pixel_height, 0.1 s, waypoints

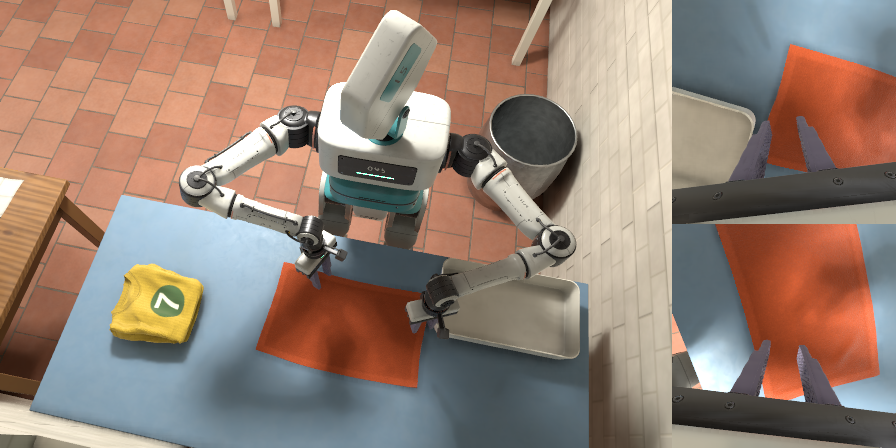R -30 1408 449, 10 98 -18, -59 -9 -80, 41. L 255 1388 303, -2 99 -10, -97 -4 -24, 39. Base. Camera 1536, 1 91 41, 100 -1 0

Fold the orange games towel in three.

R320277128 L420324148500502501500 B500500500
